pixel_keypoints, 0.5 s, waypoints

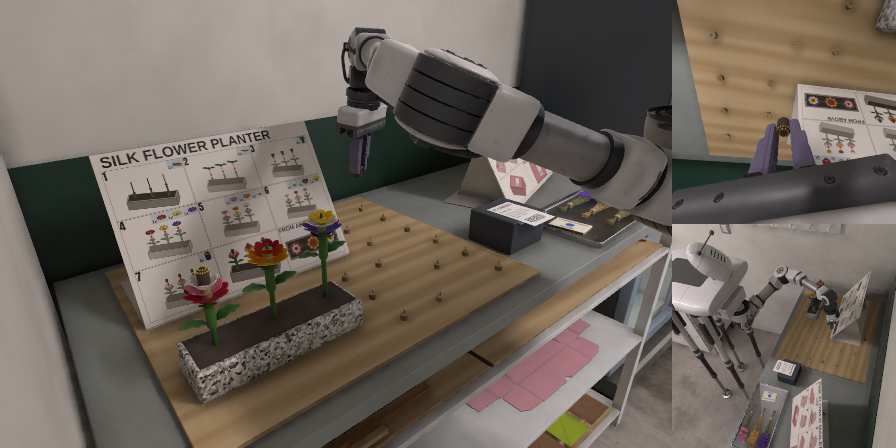R 45 -119 885, -6 89 46, -55 35 -75, 16. Base. Camera 443, -4 -92 -40

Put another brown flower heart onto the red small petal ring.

R507315255507423273498431271 B500500500
